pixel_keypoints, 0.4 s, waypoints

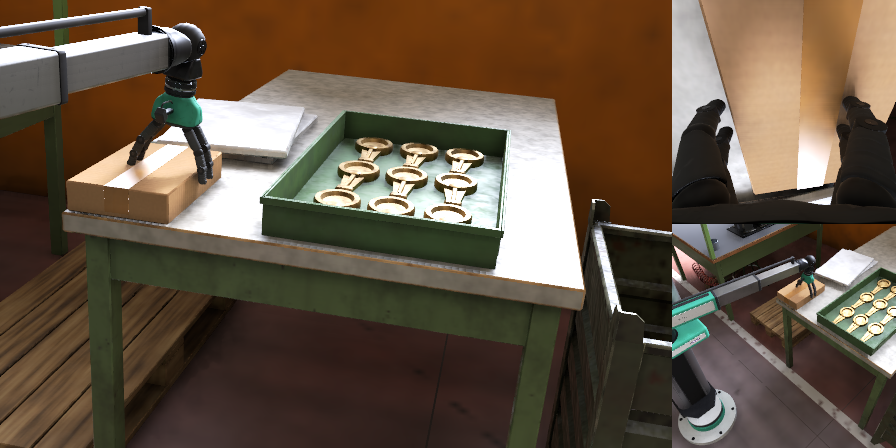R -327 -115 1640, -19 91 38, -96 -25 12, 126, tips 18 -74 147, 18 74 147, -18 74 147, -18 -74 147. Camera 565, 7 -93 -36

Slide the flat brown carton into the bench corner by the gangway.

R340314499369414499300389499t500500500i500500500m500499500
